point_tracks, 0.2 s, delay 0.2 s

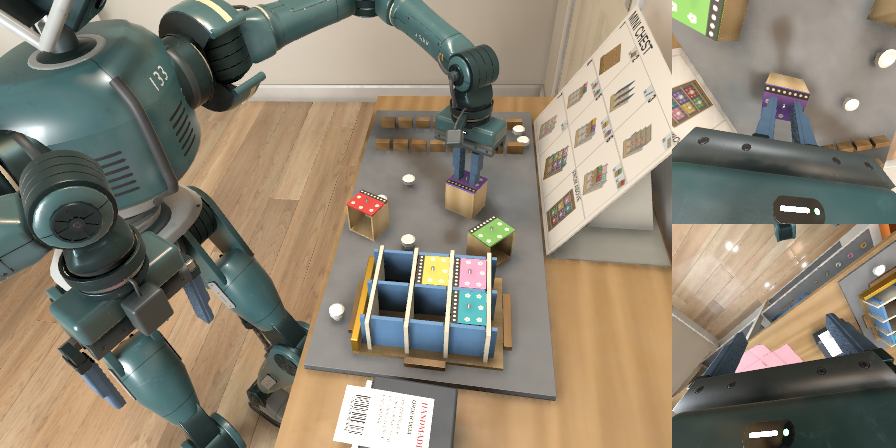R -183 132 551, 11 73 68, 60 -60 54, 110. L 238 -89 962, 12 73 67, -75 -38 54, 20. Base. Camera 706, -11 -73 -68
0: (113.4, 273.6, 0.470)
1: (107.7, 398.1, 0.516)
2: (205.0, 307.2, 0.586)
10: (469.6, 116.9, 0.882)
11: (456.3, 170.5, 0.973)
12: (475.9, 177.7, 0.952)
base: (0.000, 0.000, 0.000)

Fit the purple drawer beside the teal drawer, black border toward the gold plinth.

10: (469.5, 116.9, 0.882)
11: (461.0, 172.2, 0.968)
12: (470.9, 175.9, 0.957)
